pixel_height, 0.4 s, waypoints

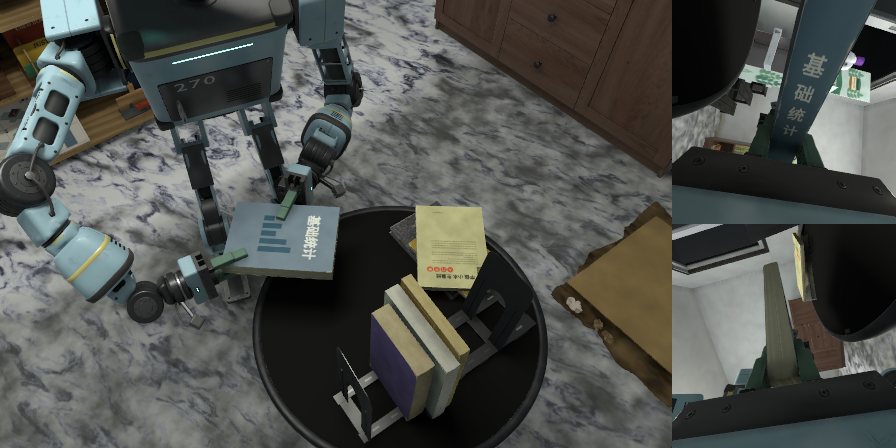R -223 963 640, 89 0 46, 0 100 0, 29. L -145 964 740, -33 -1 -94, 0 -100 1, 29. Base. Camera 1100, -2 80 60, 100 3 0

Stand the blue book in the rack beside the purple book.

R241258140500500500530 L282219137500500501471 B500500500
